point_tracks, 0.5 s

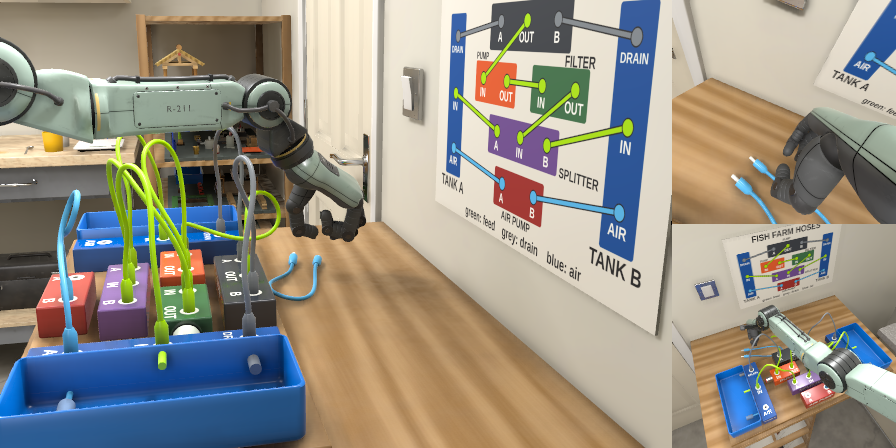R -21 26 1157, -15 86 48, 98 6 19, 6, tips 22 38 128, 24 74 130, 8 53 89, -14 48 79. Base. Camera 371, 0 -97 -25
0: (333.0, 171.9, 1.099)
1: (313.8, 238.9, 1.154)
2: (329.9, 239.8, 1.159)
3: (0.022, 0.038, 0.128)
4: (0.024, 0.074, 0.130)
5: (0.008, 0.053, 0.089)
6: (-0.014, 0.048, 0.079)
base: (0.000, 0.000, 0.000)

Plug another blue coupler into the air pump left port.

0: (329.2, 179.1, 1.100)
1: (310.4, 245.5, 1.156)
2: (326.8, 246.4, 1.162)
6: (-0.014, 0.048, 0.080)
